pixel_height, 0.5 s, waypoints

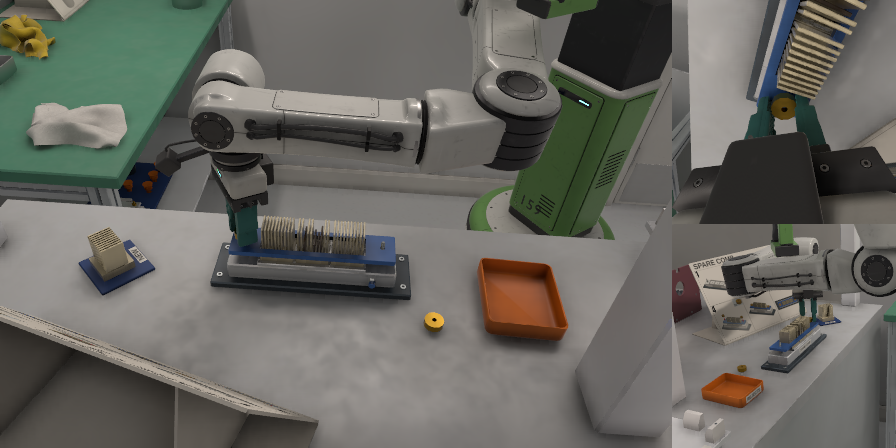R -114 526 601, 0 100 0, 45 0 -89, 26. Base. Camera 608, 3 65 76, 100 -4 0

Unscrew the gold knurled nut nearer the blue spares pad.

R242228082500456500474 B500500500
